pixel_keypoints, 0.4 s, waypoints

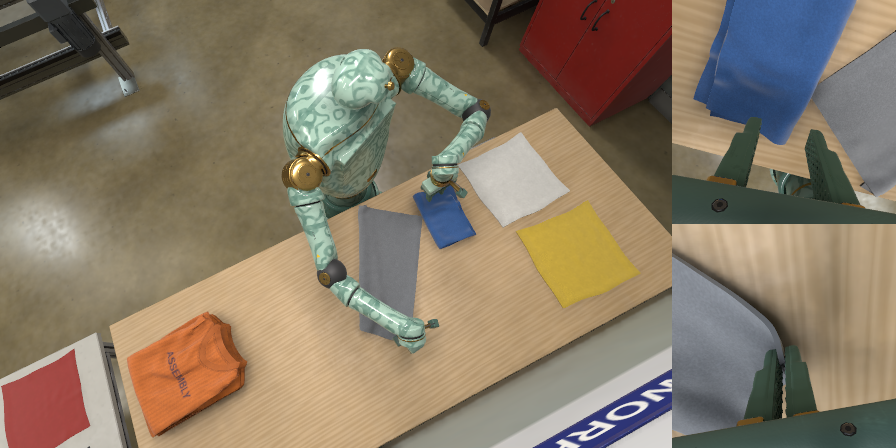R 229 376 1284, 6 32 94, 55 78 -30, 5. L 346 -103 1336, 9 35 93, -85 51 -11, 40. Base. Camera 2189, -9 -36 -93

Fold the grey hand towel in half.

R553665484549658487556672485 L598440503 B500500500
